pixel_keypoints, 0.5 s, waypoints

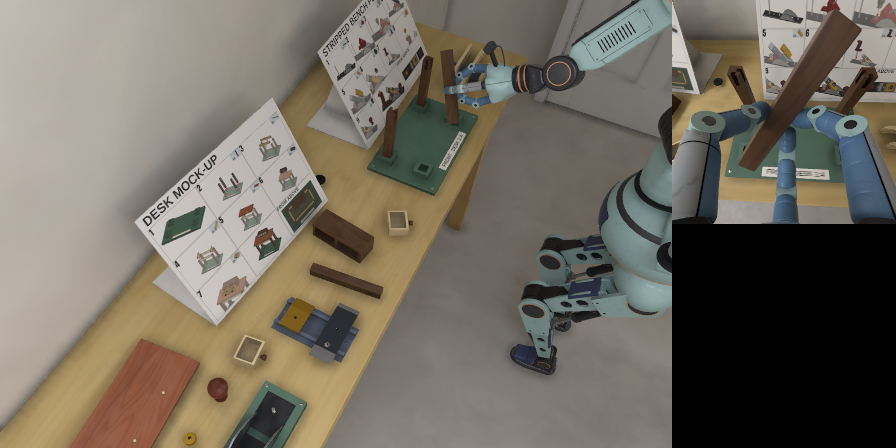R 280 -318 1405, -80 0 61, 58 -26 77, 19, tips 0 -23 147, 11 10 143, -10 10 144. Base. Camera 1167, 1 -59 -80

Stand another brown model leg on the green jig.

R641366545591358533594352523t500511496i497494498m503494497
